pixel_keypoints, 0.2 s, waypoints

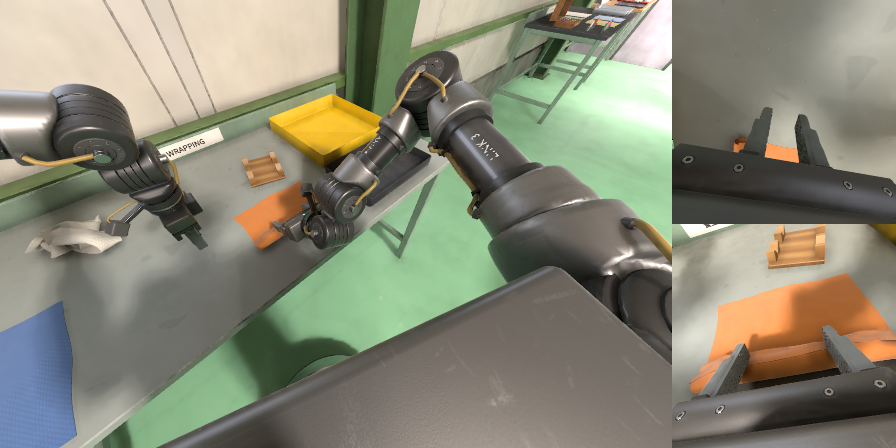R -128 -23 641, -57 -17 80, 74 -52 42, 89. L -326 35 528, 0 62 79, -67 -59 46, 29. Base. Head -22 52. Camera 523, 0 -62 -79

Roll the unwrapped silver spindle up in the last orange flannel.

R474496512438501511469472510 L332469500 B500500500
